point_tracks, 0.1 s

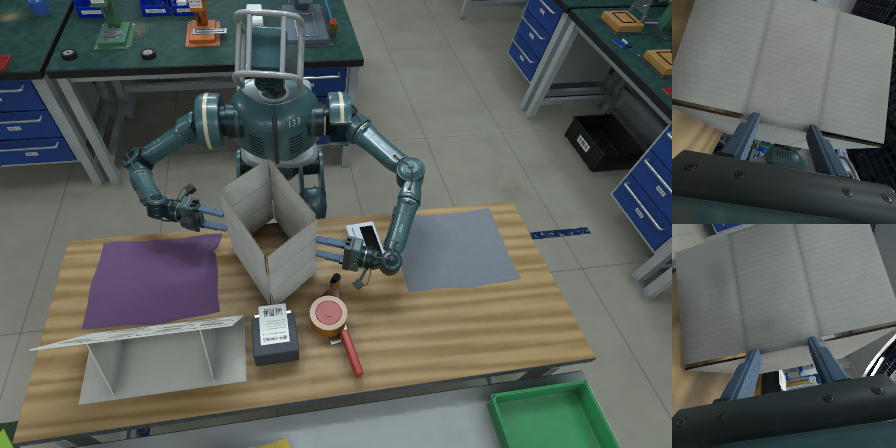R -346 -10 1285, 97 21 -8, 6 -61 -79, 60. L -45 68 1241, -97 -22 10, 5 -61 -79, 60. Base. Camera 1167, 5 -61 -79
0: (183.5, 211.6, 1.295)
1: (222.7, 227.7, 1.316)
2: (218.8, 211.6, 1.253)
10: (359.5, 255.3, 1.229)
11: (319.8, 238.2, 1.210)
12: (319.2, 253.7, 1.273)
base: (0.000, 0.000, 0.000)

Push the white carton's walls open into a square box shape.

0: (182.5, 210.9, 1.296)
1: (221.6, 227.3, 1.317)
2: (217.6, 211.2, 1.254)
10: (360.9, 256.7, 1.226)
11: (321.2, 239.3, 1.208)
12: (320.5, 254.7, 1.271)
